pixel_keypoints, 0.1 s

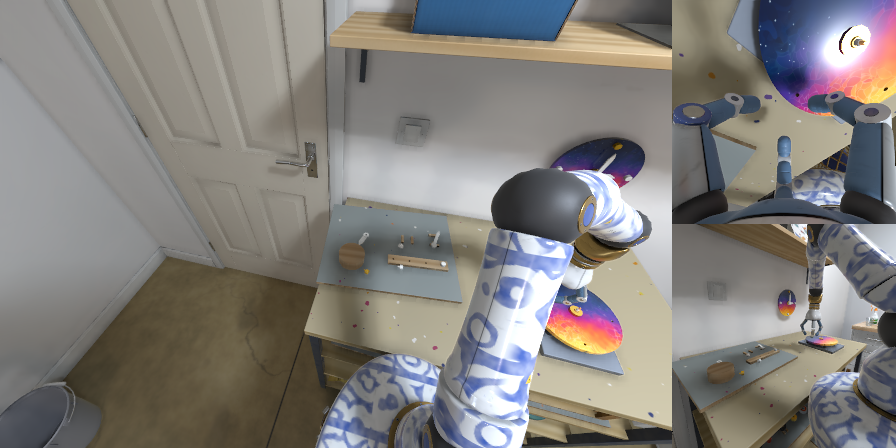R 524 173 656, 0 67 75, -12 74 -66, 60, tips 0 -37 140, 33 19 140, -33 19 139. Base. Camera 686, 0 -67 -74

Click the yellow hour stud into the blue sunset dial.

R705549525669567524685611517t500500500i500500500m500500500 B500500500
